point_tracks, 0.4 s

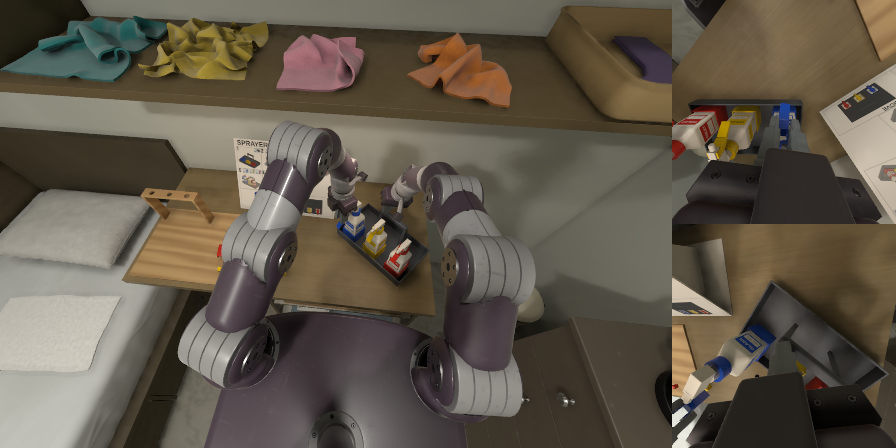R 181 -56 942, -21 34 91, 98 10 19, 0. L 19 -25 866, 0 55 84, -55 -70 46, 15. Base. Camera 917, 0 -55 -83
0: (398.5, 193.3, 0.832)
1: (381.5, 207.6, 0.940)
2: (386.6, 208.2, 0.944)
10: (341.6, 192.7, 0.765)
11: (337.8, 212.1, 0.874)
12: (343.6, 219.3, 0.858)
base: (0.000, 0.000, 0.000)

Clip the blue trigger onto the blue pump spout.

0: (397.5, 195.6, 0.842)
1: (380.8, 209.6, 0.949)
2: (385.9, 210.2, 0.953)
10: (341.6, 193.1, 0.770)
11: (339.0, 213.9, 0.875)
12: (342.4, 218.0, 0.865)
